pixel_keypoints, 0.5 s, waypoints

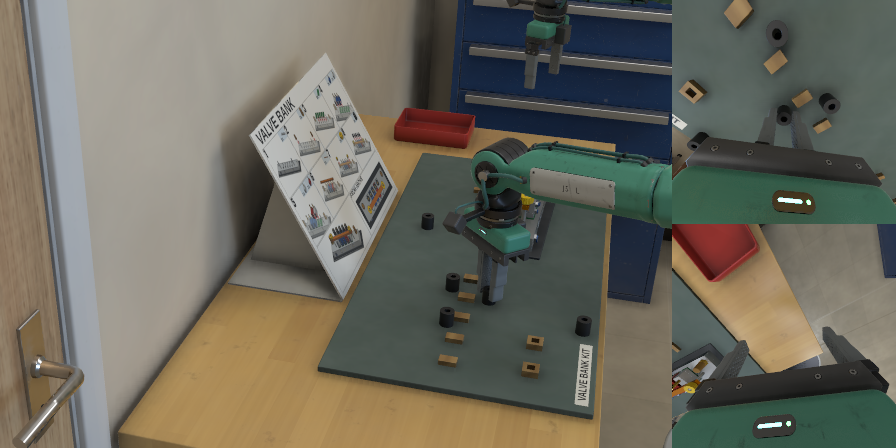R 435 -314 2131, -2 89 46, 57 -37 73, 110. L 239 100 1571, -1 89 46, -46 -42 78, 21. Base. Camera 837, 2 -89 -46

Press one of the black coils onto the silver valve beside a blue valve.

R710194500690289500716265500 L661475495649575490657584500 B500500500
